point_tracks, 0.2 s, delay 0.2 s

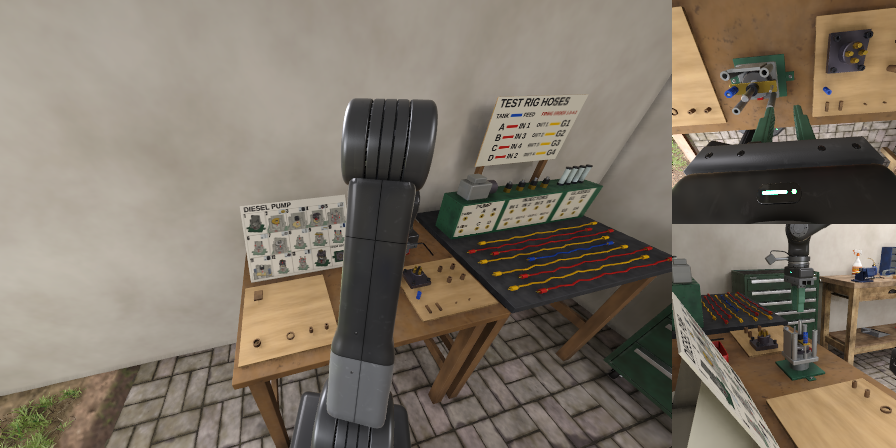R 183 128 749, -1 84 55, 97 -13 21, 27. Base. Camera 700, 0 -84 -55
0: (398.0, 232.5, 0.683)
1: (385.5, 264.1, 0.744)
2: (398.9, 261.7, 0.754)
base: (0.000, 0.000, 0.000)

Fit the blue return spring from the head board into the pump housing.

0: (426.8, 237.0, 0.698)
1: (412.3, 267.8, 0.759)
2: (425.7, 265.1, 0.769)
